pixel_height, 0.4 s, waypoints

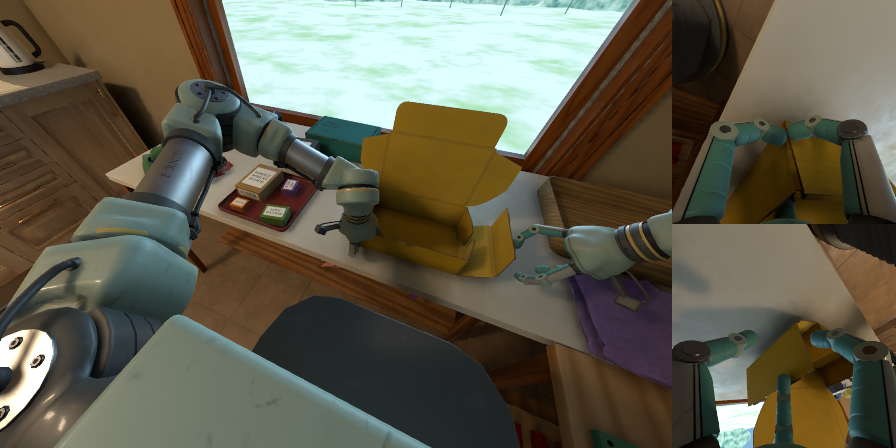R 415 424 258, -33 89 32, -91 -39 16, 67, tips 0 -41 143, 36 21 143, -36 20 144. L 61 503 372, 9 98 19, -65 -9 76, 7, tips 0 14 132, 5 -3 128, -14 -5 132. Base. Head 23 49. Camera 521, 0 75 66, 100 0 0

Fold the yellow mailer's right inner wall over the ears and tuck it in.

R487249107512500496501t500500500i500500500m499501500 L357243012499501500493t500492495i496503497m513505493 B500500500 E500500
